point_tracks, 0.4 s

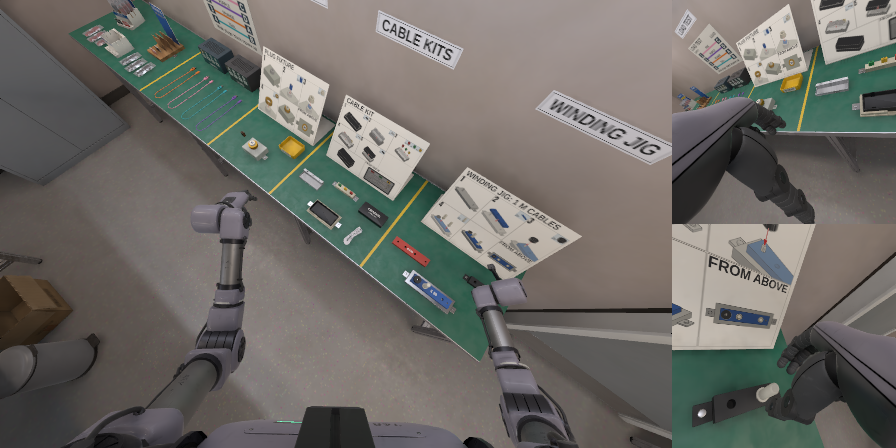R 614 243 857, 0 36 93, 99 -14 6, 42, tips 15 19 125, 23 75 125, 5 75 125, -11 40 66, -27 38 59. L -309 -39 800, 0 36 93, -2 93 -36, 96, tips 15 12 123, 26 -105 124, 5 -106 125, -16 -106 122, -40 -102 103. Base. Camera 968, 0 -36 -93
0: (519.6, 283.0, 0.745)
1: (487.8, 287.8, 0.855)
2: (503.0, 285.2, 0.858)
3: (0.015, 0.019, 0.125)
4: (0.023, 0.075, 0.125)
5: (0.005, 0.075, 0.125)
6: (-0.011, 0.040, 0.066)
7: (-0.027, 0.038, 0.059)
10: (234.5, 196.1, 0.688)
11: (245.9, 227.2, 0.779)
12: (251.0, 197.5, 0.821)
13: (0.015, 0.012, 0.123)
14: (0.026, -0.105, 0.124)
15: (0.005, -0.106, 0.125)
16: (-0.016, -0.106, 0.122)
17: (-0.040, -0.102, 0.103)
base: (0.000, 0.000, 0.000)

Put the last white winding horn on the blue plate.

0: (518.6, 283.2, 0.747)
1: (487.2, 287.9, 0.858)
2: (502.2, 285.4, 0.861)
3: (0.015, 0.021, 0.125)
4: (0.023, 0.074, 0.125)
5: (0.005, 0.074, 0.125)
10: (234.7, 196.1, 0.688)
11: (246.1, 227.3, 0.779)
12: (251.2, 197.6, 0.821)
